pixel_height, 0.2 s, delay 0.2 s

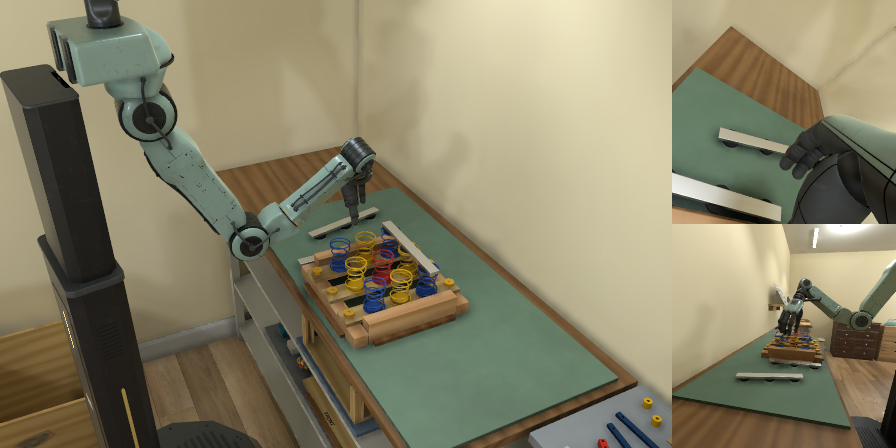R 40 929 1582, 10 100 1, -10 0 99, 78, tips 19 8 149, 27 105 150, 5 105 150, -17 106 145. Camera 1112, 0 52 85, 100 1 0

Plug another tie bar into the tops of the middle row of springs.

R338218132501469498500t500500500i500500500m500500500r500500500
